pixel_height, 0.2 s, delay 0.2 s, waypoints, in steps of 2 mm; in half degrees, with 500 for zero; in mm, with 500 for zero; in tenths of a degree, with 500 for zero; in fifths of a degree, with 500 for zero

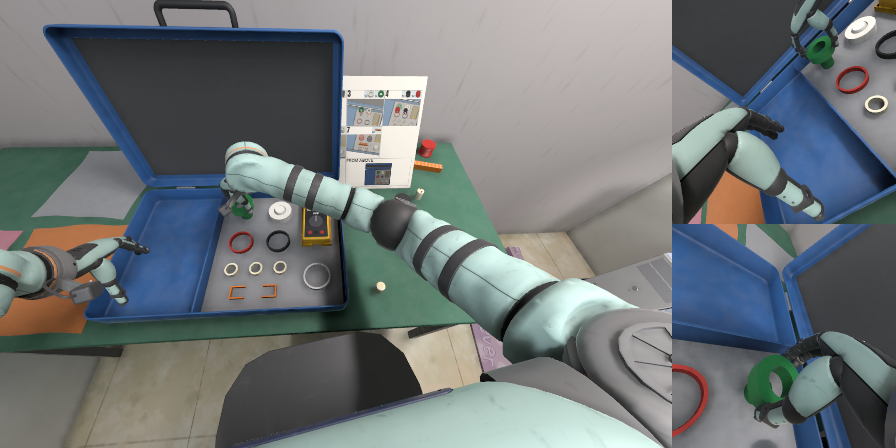R -233 477 358, 1 100 0, -78 1 62, 55, tips 12 7 104, 18 74 105, 3 74 105. L -357 407 143, 2 99 -10, 18 -10 -98, 81, tips 13 10 103, 18 -89 104, 3 -89 105. Base. Head -12 49. Camera 1325, 3 84 53, 100 -3 0

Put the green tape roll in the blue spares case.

R241204420500500501485t501517499i499489500m500494499 L132272459502500500500 B500500500
